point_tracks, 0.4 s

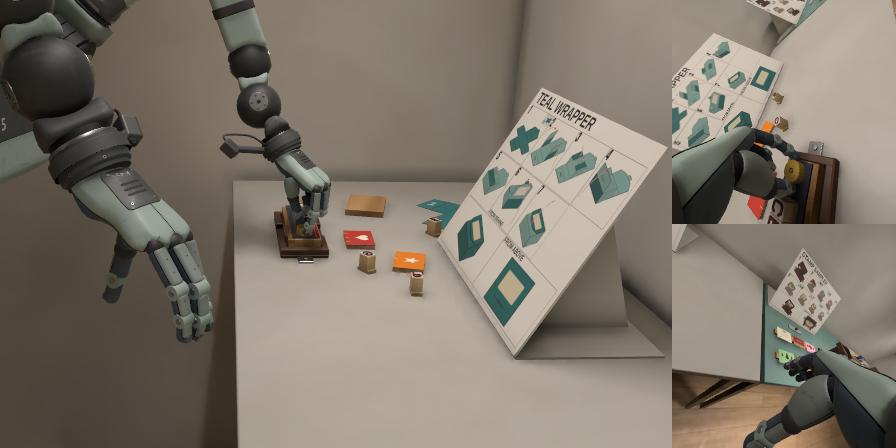R -149 68 686, -5 95 32, 85 20 -48, 81, tips 13 -10 103, 18 89 104, 3 90 105, -11 90 102. L -50 2 1313, -4 95 31, -88 -18 44, 4, tips -1 -27 104, 25 -50 105, 5 -37 59, -8 -35 53. Base. Camera 461, 4 -95 -31
0: (151.1, 164.7, 0.648)
1: (110.5, 291.1, 0.710)
2: (202.1, 321.5, 0.662)
3: (0.013, -0.010, 0.103)
4: (0.018, 0.089, 0.104)
5: (0.003, 0.090, 0.105)
6: (-0.011, 0.090, 0.102)
10: (305.8, 149.8, 1.276)
11: (296.9, 222.6, 1.319)
12: (310.1, 225.5, 1.308)
13: (-0.001, -0.027, 0.104)
14: (0.025, -0.050, 0.105)
15: (0.005, -0.037, 0.059)
16: (-0.008, -0.035, 0.053)
base: (0.000, 0.000, 0.000)

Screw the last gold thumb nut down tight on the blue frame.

0: (151.4, 164.6, 0.648)
1: (110.8, 291.0, 0.710)
2: (202.4, 321.3, 0.662)
10: (305.8, 150.1, 1.276)
11: (293.5, 222.1, 1.321)
12: (313.5, 226.5, 1.305)
13: (0.012, -0.018, 0.104)
14: (0.014, -0.059, 0.105)
15: (0.005, -0.038, 0.058)
